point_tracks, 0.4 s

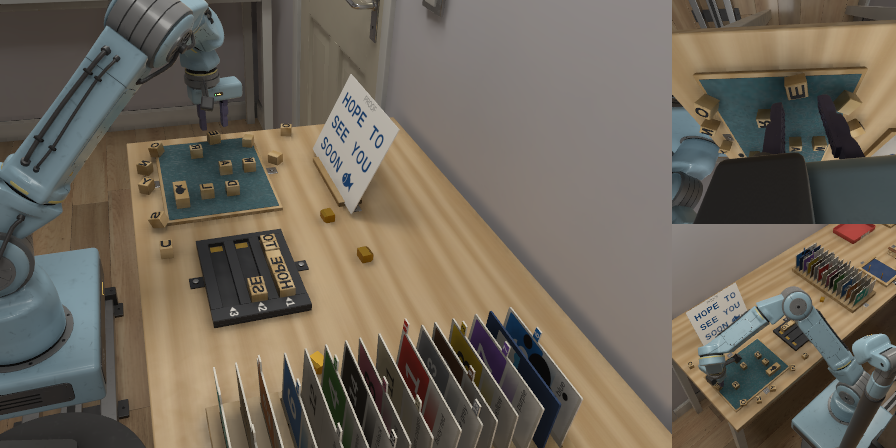R -272 -210 1281, -4 82 58, 88 -24 41, 34. Camera 632, 5 -81 -58
0: (200.0, 67.1, 1.211)
1: (192.2, 124.7, 1.270)
2: (217.3, 120.1, 1.292)

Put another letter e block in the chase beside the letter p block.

0: (200.0, 68.1, 1.216)
1: (192.4, 125.5, 1.275)
2: (217.3, 120.8, 1.297)
